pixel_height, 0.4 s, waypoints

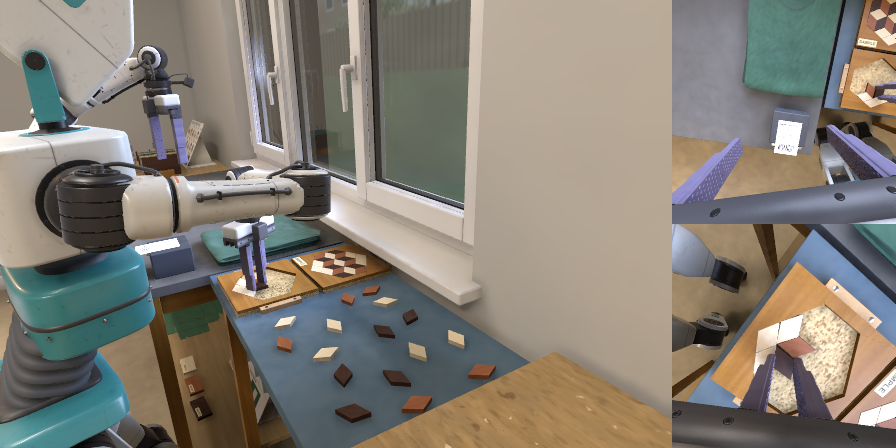R -228 475 968, 0 100 0, 55 0 84, 28. L -472 189 1204, 0 100 0, 69 0 -72, 128. Base. Camera 505, -2 33 94, 100 6 0

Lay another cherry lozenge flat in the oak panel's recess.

R256281031500500500512 B500500500
